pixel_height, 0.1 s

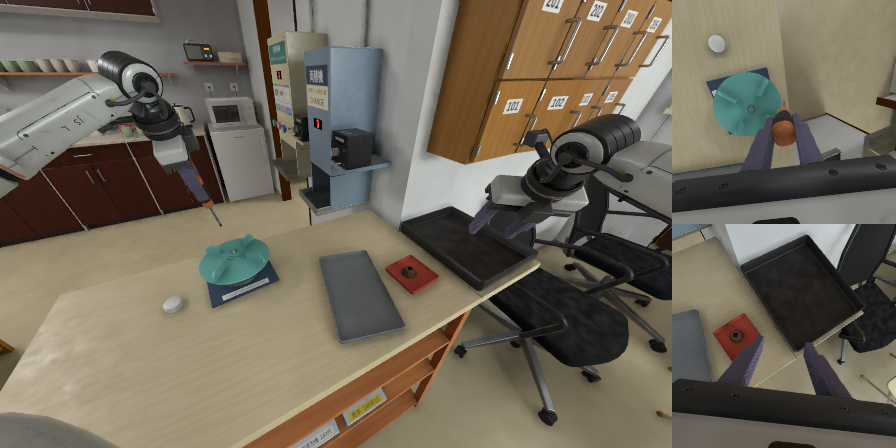R 362 301 424, 11 87 49, 97 0 -23, 66. L -343 246 518, -8 93 37, -45 -36 81, 28. Base. Camera 531, 0 56 83, 100 0 0

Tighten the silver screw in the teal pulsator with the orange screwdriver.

R491229230 L202188291489492495490 B500500500
